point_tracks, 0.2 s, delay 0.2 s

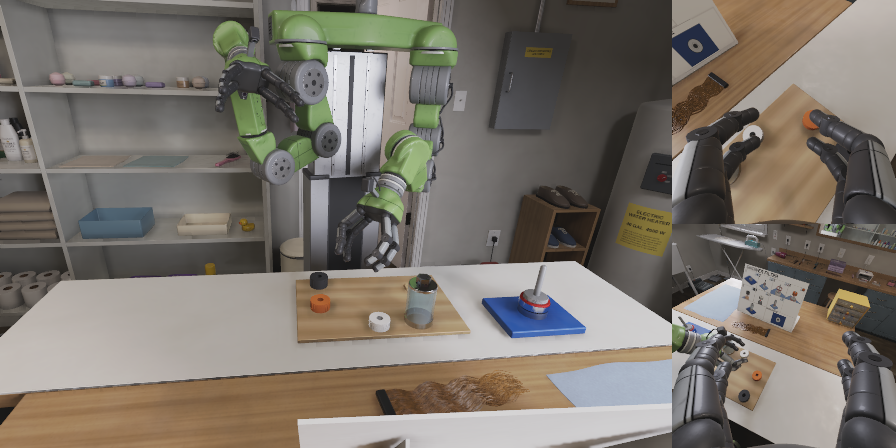R -144 -229 704, 36 73 -58, -86 2 -51, 126, tips 18 -74 147, 18 74 147, -18 74 147, -18 -74 147. L 45 65 737, -43 88 -22, -76 -21 62, 56, tips 18 36 146, 18 -36 147, -18 -36 146, -18 36 147. Base. Camera 468, 3 -93 -38
0: (245.8, 71.6, 0.774)
1: (294.6, 108.3, 0.742)
2: (220.5, 96.9, 0.667)
3: (0.018, -0.074, 0.147)
4: (0.018, 0.074, 0.147)
5: (-0.018, 0.074, 0.147)
6: (-0.018, -0.074, 0.147)
10: (381.4, 203.9, 0.764)
11: (342.9, 250.8, 0.761)
12: (373.0, 260.9, 0.714)
13: (0.018, 0.036, 0.146)
14: (0.018, -0.036, 0.147)
15: (-0.018, -0.036, 0.146)
16: (-0.018, 0.036, 0.147)
base: (0.000, 0.000, 0.000)

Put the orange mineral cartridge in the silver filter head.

0: (245.9, 71.6, 0.774)
1: (294.6, 108.3, 0.742)
2: (220.6, 96.9, 0.667)
10: (349.9, 221.6, 0.806)
11: (310.7, 264.2, 0.782)
12: (340.5, 274.5, 0.744)
